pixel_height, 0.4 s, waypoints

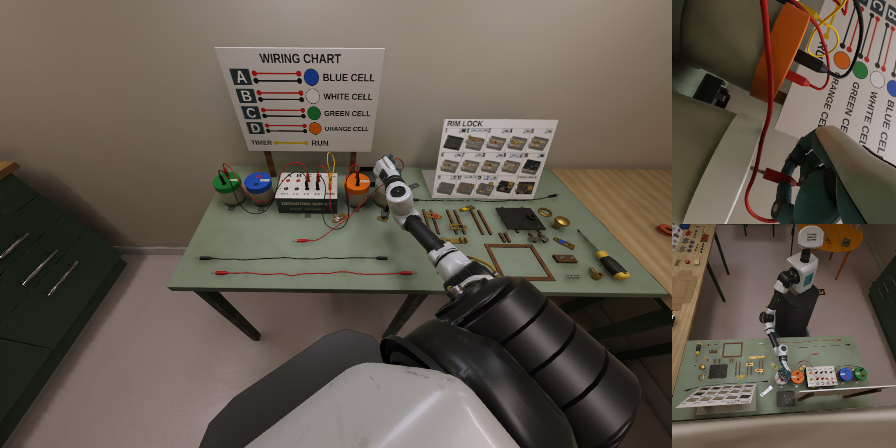R 209 501 698, 54 18 82, -80 -16 57, 0, tips 17 36 105, 19 56 107, 6 44 63, -10 42 56, -22 42 51. Base. Head -32 50. Camera 657, 0 77 64, 100 0 0

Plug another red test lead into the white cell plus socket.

R391166149500499501501t503514492i503485490m500500500r500500500l501499501
